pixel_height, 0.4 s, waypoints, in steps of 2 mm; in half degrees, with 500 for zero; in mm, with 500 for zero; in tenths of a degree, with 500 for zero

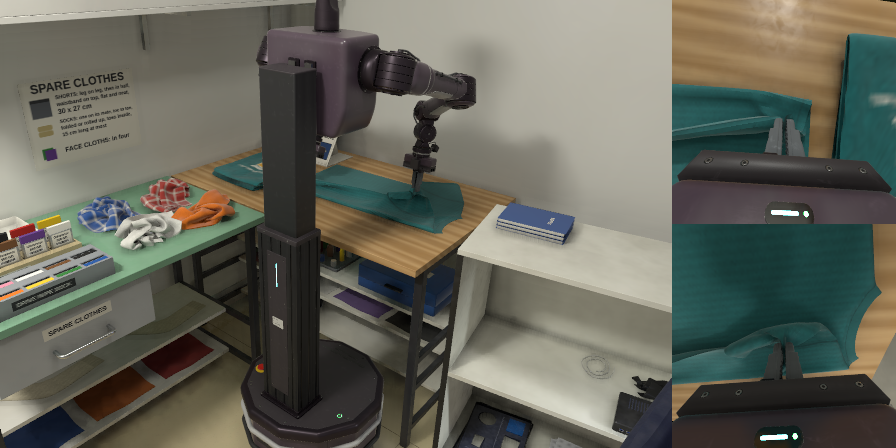R 310 769 1917, -9 99 -12, 80 0 -61, 4. L -113 799 2138, -26 90 -34, -79 0 61, 5. Base. Camera 1661, 1 43 90, 100 -2 0

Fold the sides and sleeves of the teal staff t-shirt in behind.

R416196424497500503501 L305177419495500504501
